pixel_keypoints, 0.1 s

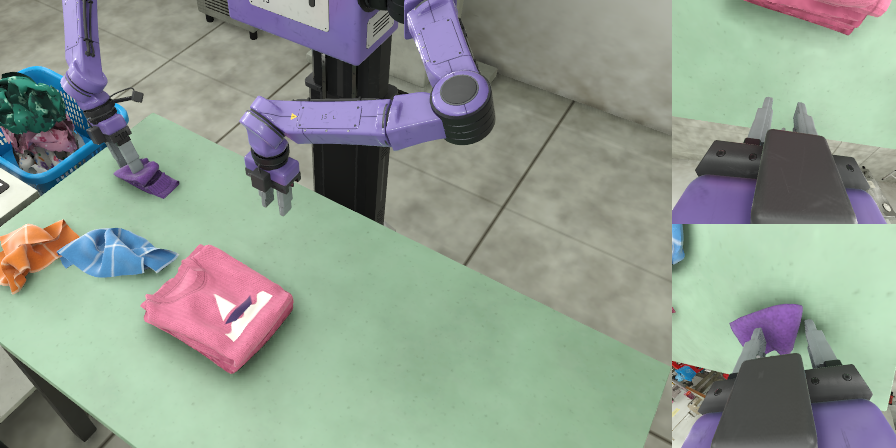R -478 -139 1444, 31 81 50, -65 -20 73, 58. L -118 -41 1235, 1 65 76, -84 -41 36, 32. Base. Camera 1835, 0 -65 -76

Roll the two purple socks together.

R270342499302414502290408496 B500500500
